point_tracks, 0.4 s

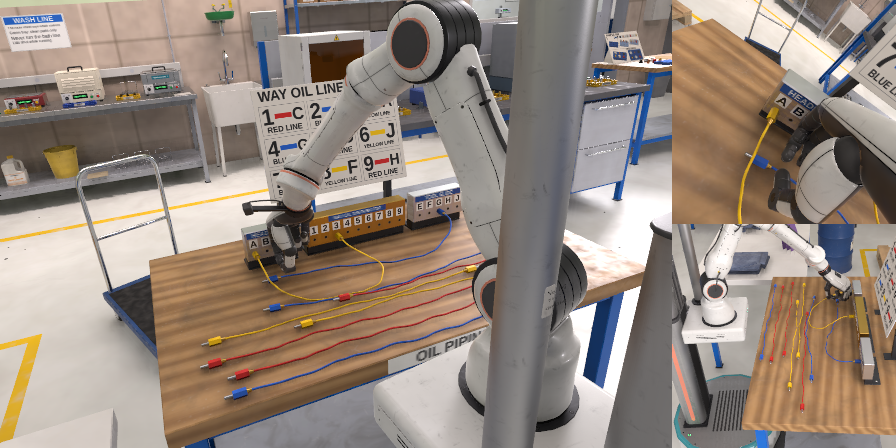R -127 110 1153, 4 94 34, -35 -30 89, 3, tips 24 49 154, 25 85 157, 9 62 105, -14 57 94, -31 56 84. Base. Camera 590, -6 -91 -41
0: (279.6, 221.9, 1.113)
1: (284.7, 269.6, 1.143)
2: (282.4, 266.1, 1.163)
3: (0.024, 0.049, 0.154)
4: (0.025, 0.085, 0.157)
5: (0.009, 0.062, 0.105)
6: (-0.014, 0.057, 0.094)
7: (-0.031, 0.056, 0.084)
base: (0.000, 0.000, 0.000)

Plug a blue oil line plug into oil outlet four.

0: (276.4, 231.8, 1.121)
1: (282.2, 279.0, 1.151)
2: (279.5, 275.4, 1.171)
3: (0.024, 0.049, 0.155)
6: (-0.014, 0.058, 0.094)
7: (-0.030, 0.056, 0.084)
